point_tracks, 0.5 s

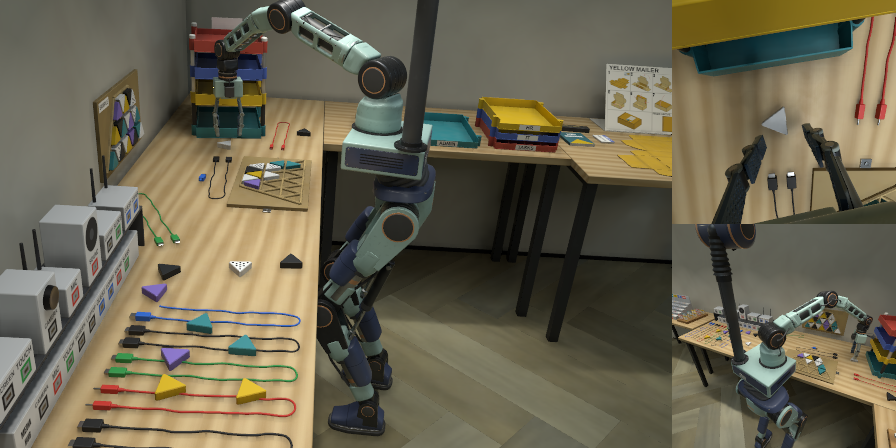R -380 -333 2317, -5 91 42, 96 -7 27, 64. Base. Camera 788, 7 -90 -43
0: (227.0, 95.3, 2.266)
1: (215.6, 129.2, 2.305)
2: (239.4, 128.5, 2.328)
base: (0.000, 0.000, 0.000)

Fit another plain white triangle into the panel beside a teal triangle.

0: (222.6, 101.0, 2.292)
1: (211.0, 133.7, 2.337)
2: (234.7, 134.1, 2.350)
